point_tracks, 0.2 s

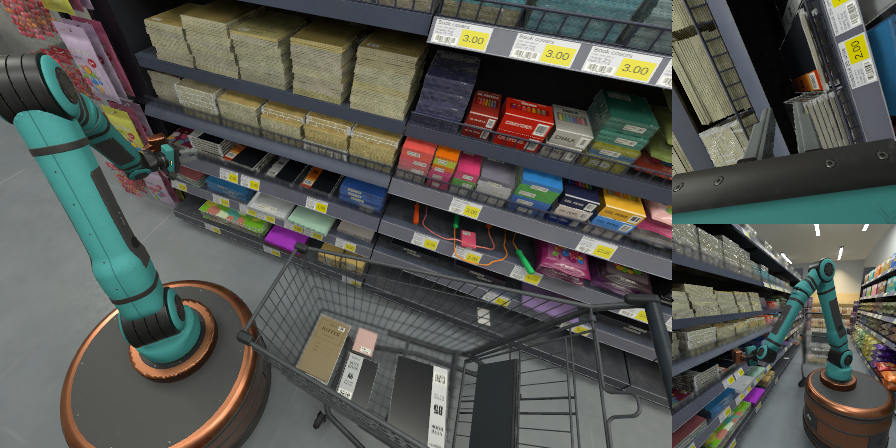R -591 -288 1273, 62 -34 70, -29 74 61, 22. Base. Camera 1497, 4 -64 -76
0: (163.4, 159.4, 1.189)
1: (192.8, 149.2, 1.261)
2: (192.8, 158.2, 1.286)
base: (0.000, 0.000, 0.000)

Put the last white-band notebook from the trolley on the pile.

0: (163.7, 156.9, 1.140)
1: (197.2, 153.1, 1.214)
2: (195.3, 162.0, 1.237)
